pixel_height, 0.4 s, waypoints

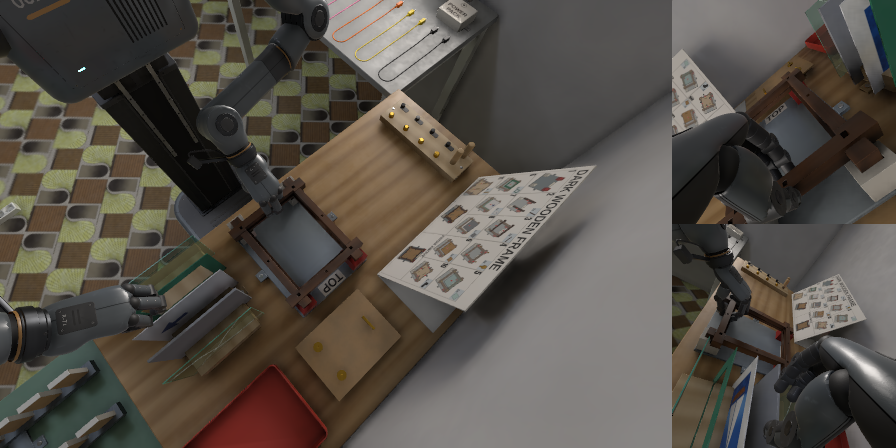R -308 560 46, 1 100 1, 92 -1 39, 31, tips 17 23 123, 26 70 125, 6 70 124, -13 40 67. L -142 735 309, 6 100 -5, -66 8 74, 12, tips 17 -32 123, 25 -61 124, 6 -60 124, -14 -43 56. Base. Camera 805, 4 94 34, 100 -4 0

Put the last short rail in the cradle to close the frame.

R136309245500500500499t500501500i500501500m500500500r500500500 L266206064500500500488t501489497i500505498m500506498r500500500 B500500500
